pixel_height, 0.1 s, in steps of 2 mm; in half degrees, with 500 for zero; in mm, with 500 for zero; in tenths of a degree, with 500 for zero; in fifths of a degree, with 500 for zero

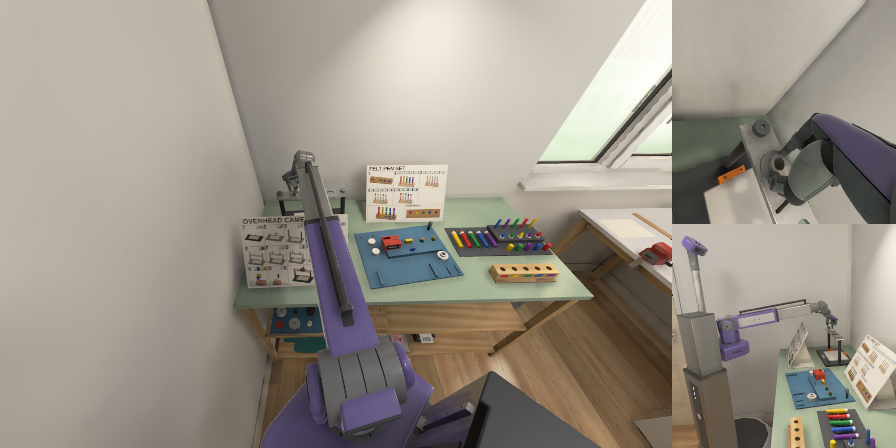R -204 621 875, 0 100 0, -63 0 78, 7, tips 16 28 122, 15 67 123, 7 33 70, -8 29 64, -17 31 56. Base. Head -49 44. Camera 1667, 0 69 72, 100 0 0

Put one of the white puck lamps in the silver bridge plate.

R292190523500500500502t500498500i500502500m500500500r500500500l500500501 B500500500
